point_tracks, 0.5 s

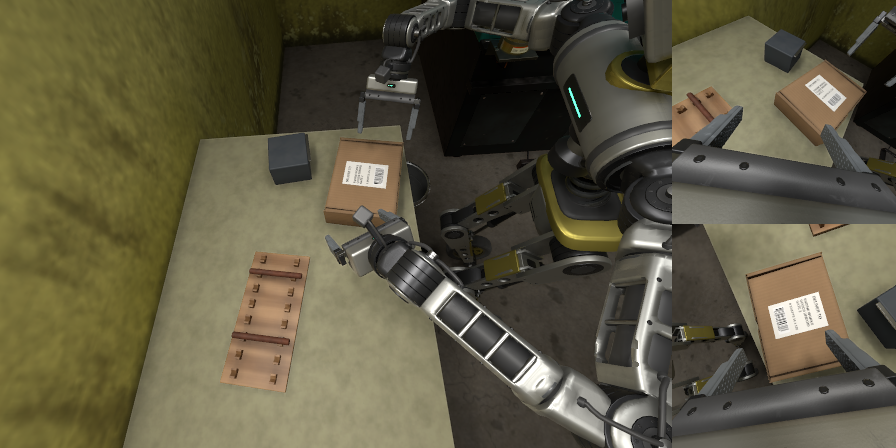R 120 -230 756, -7 84 54, -97 -18 14, 110. L 42 8 609, -32 -31 90, 89 -44 16, 110. Base. Camera 723, -7 -47 -88
0: (392.1, 76.8, 0.692)
1: (410.1, 133.6, 0.747)
2: (357.8, 126.6, 0.765)
10: (384.0, 250.9, 0.501)
11: (384.1, 213.1, 0.619)
12: (327.2, 241.6, 0.598)
base: (0.000, 0.000, 0.000)

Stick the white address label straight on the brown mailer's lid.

0: (408.7, 48.1, 0.676)
1: (426.0, 108.1, 0.732)
2: (372.3, 101.8, 0.751)
10: (384.0, 250.9, 0.502)
11: (384.2, 213.2, 0.620)
12: (327.1, 241.8, 0.598)
